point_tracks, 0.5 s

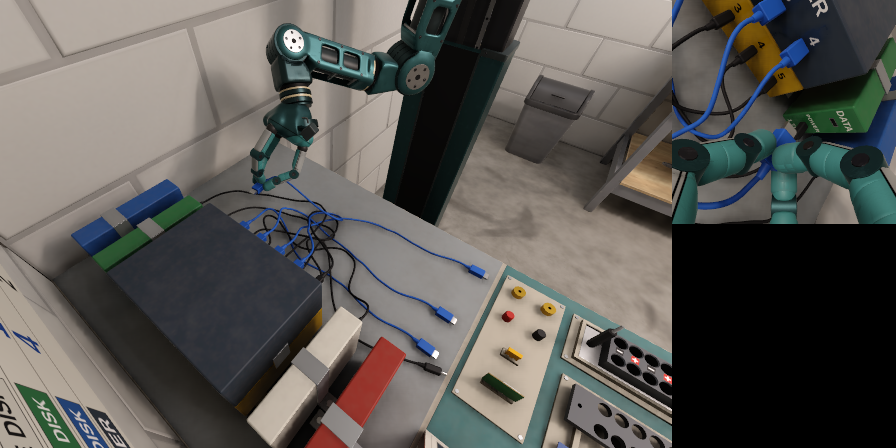R -145 -85 604, -51 85 12, -86 -50 -11, 5, tips 0 -15 152, 0 0 144, -14 8 152. Base. Camera 542, 3 -64 -77
0: (290.4, 123.4, 0.590)
1: (265.6, 182.1, 0.606)
2: (254.3, 175.5, 0.603)
3: (0.000, -0.015, 0.152)
4: (0.000, 0.000, 0.144)
5: (-0.014, 0.008, 0.152)
base: (0.000, 0.000, 0.000)

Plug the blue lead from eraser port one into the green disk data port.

0: (252.9, 140.1, 0.602)
1: (224.8, 194.0, 0.622)
2: (216.4, 188.1, 0.621)
3: (0.000, -0.002, 0.146)
4: (-0.001, -0.001, 0.143)
5: (0.002, -0.003, 0.143)
